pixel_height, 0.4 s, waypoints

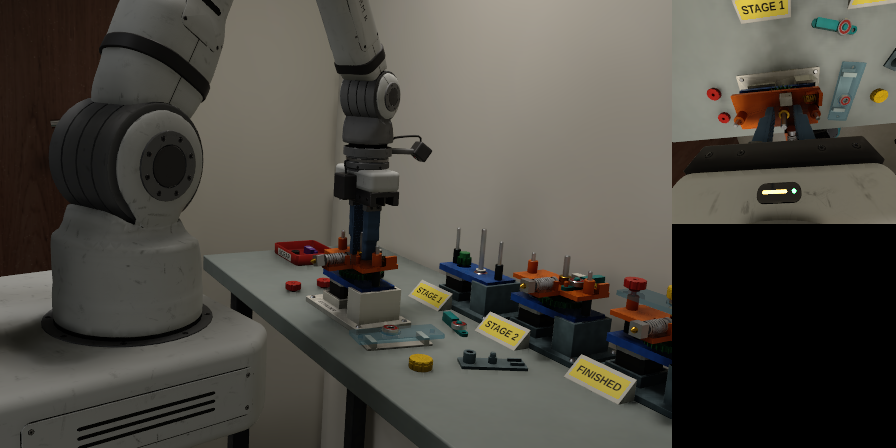R 52 246 1035, 1 100 0, 45 0 -89, 26. Base. Camera 349, 1 20 98, 100 -5 0

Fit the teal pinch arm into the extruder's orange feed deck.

R363233125
